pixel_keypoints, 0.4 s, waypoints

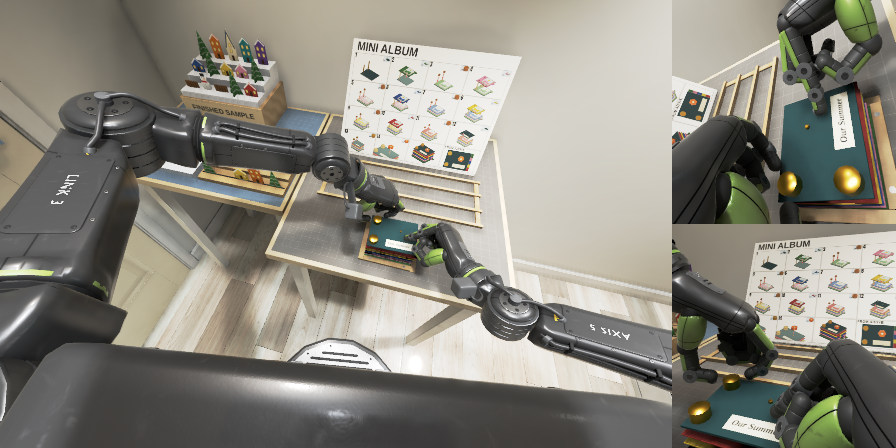R 164 36 551, -61 0 79, 25 -95 19, 0, tips 21 44 80, 17 50 125, 6 44 74, -10 40 66, -22 39 60. L 96 -12 591, 0 54 84, -98 16 -11, 18, tips 17 -24 106, 17 -71 108, 6 -43 74, -9 -40 66, -21 -39 59. Base. Head 5 57. Camera 544, 0 -55 -83

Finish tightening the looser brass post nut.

R626528505571530504573517504t500500500i499505501m500500500r500500500l500500500 L547442501532493501544490500t500495500i500505500m500500500r500500500l500500500 B500500500
